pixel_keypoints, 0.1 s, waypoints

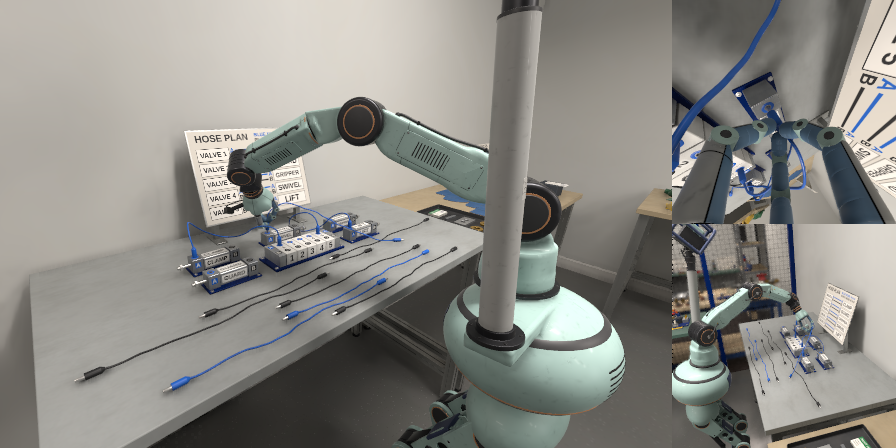R -227 -15 1076, 8 53 84, 7 -85 53, 6, tips 0 -19 147, 7 -1 142, -6 -3 141. Base. Camera 1321, 3 -93 -36

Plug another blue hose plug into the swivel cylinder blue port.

R420468505430507502431493507t500501499i485497491m514498491 B500500500
